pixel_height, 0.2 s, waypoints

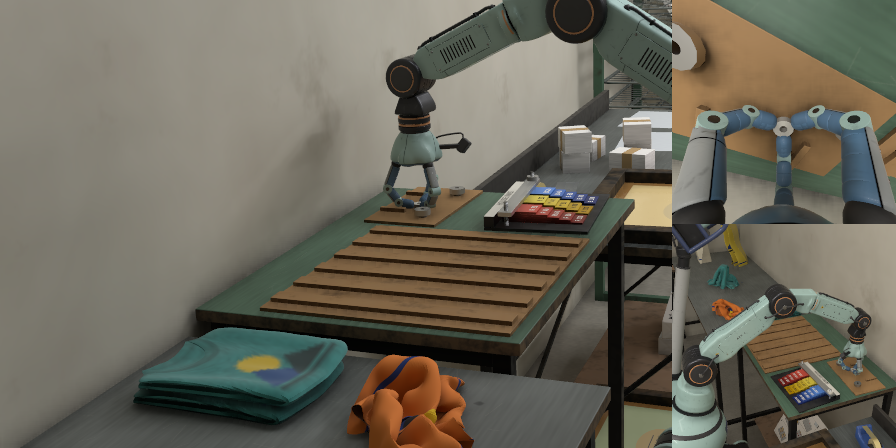R 120 554 2045, 1 100 0, -54 1 -84, 19, tips 0 -17 132, 15 9 132, -15 9 132. Base. Camera 559, -2 27 96, 100 7 0

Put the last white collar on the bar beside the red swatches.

R419208003500500500484t500501499i496498498m504498498 B500500500
